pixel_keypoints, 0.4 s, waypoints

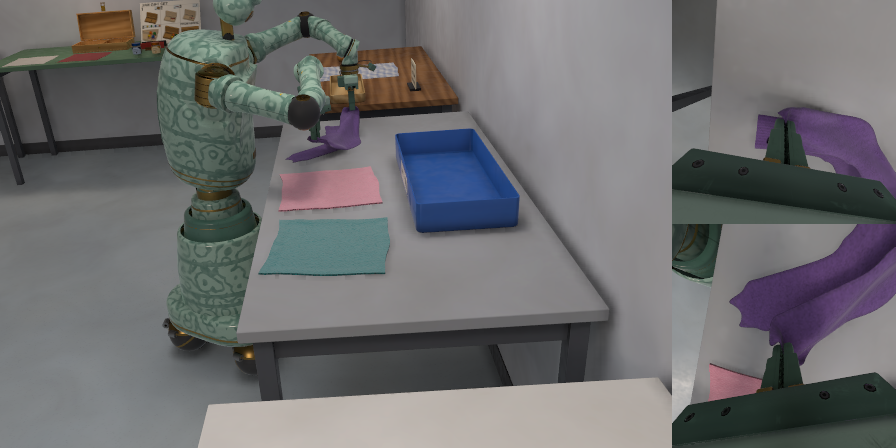R -66 -285 2073, 9 90 44, 79 -33 51, 3. L 59 -428 2344, 8 91 41, 6 40 -91, 3. Base. Camera 1510, -7 -90 -43

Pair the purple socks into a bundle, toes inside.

R464330514466385514469383512 L500292512502341514502340510 B500499500
